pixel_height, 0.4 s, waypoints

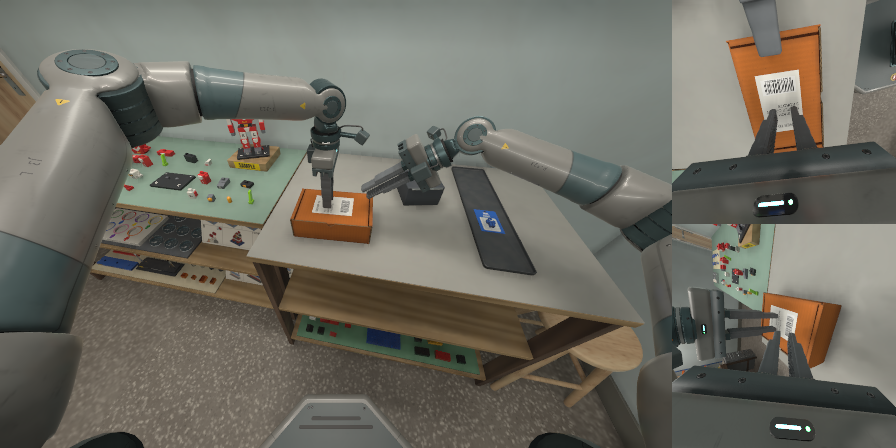R 87 364 489, -78 61 11, 61 79 -8, 14. L -23 408 503, 0 100 0, -13 0 -99, 26. Base. Head 0 45. Camera 499, 0 71 70, 100 0 0

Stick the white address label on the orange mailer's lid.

R401177180500500500536 L333203079 B500500500
